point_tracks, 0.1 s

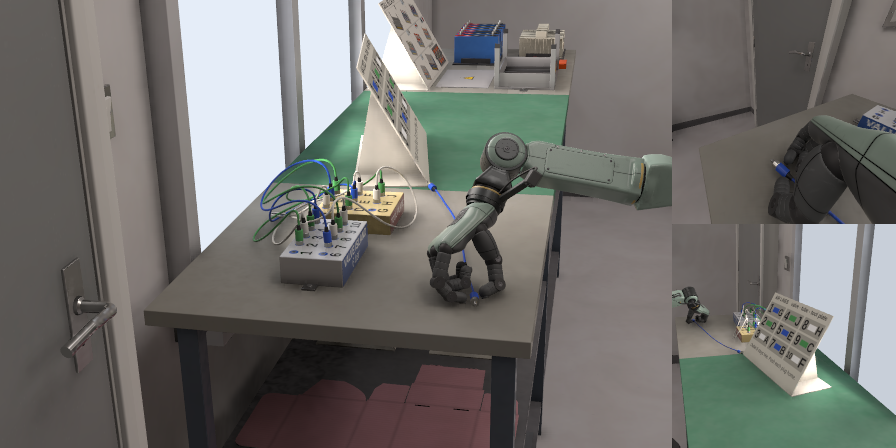R 222 126 1564, 20 97 -12, -93 16 -33, 12, tips 22 35 129, 23 78 131, 8 53 89, -13 49 79. Base. Camera 673, -4 -94 -35
0: (456.5, 228.7, 1.578)
1: (481.6, 299.5, 1.569)
2: (464.1, 303.1, 1.558)
3: (0.022, 0.035, 0.129)
4: (0.023, 0.078, 0.131)
5: (0.008, 0.053, 0.089)
6: (-0.013, 0.049, 0.079)
base: (0.000, 0.000, 0.000)

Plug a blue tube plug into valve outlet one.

0: (456.6, 229.3, 1.578)
1: (481.6, 300.1, 1.569)
2: (463.9, 303.7, 1.559)
3: (0.022, 0.034, 0.129)
4: (0.023, 0.076, 0.131)
